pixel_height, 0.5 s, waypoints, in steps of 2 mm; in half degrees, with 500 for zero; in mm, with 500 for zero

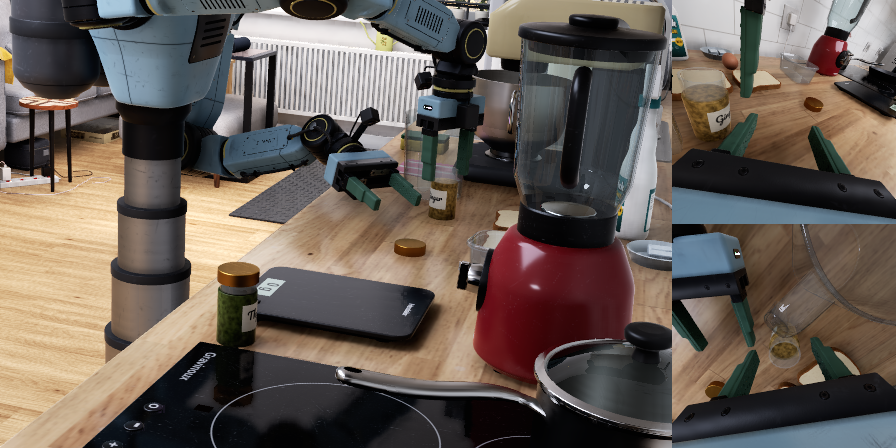R 204 379 1629, 1 100 0, 74 0 68, 72. L 120 421 1584, 54 26 -80, -82 -1 -57, 72. Camera 1368, 2 28 96, 100 -7 0

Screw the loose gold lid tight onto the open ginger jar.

R445169495500500500445 L393199473
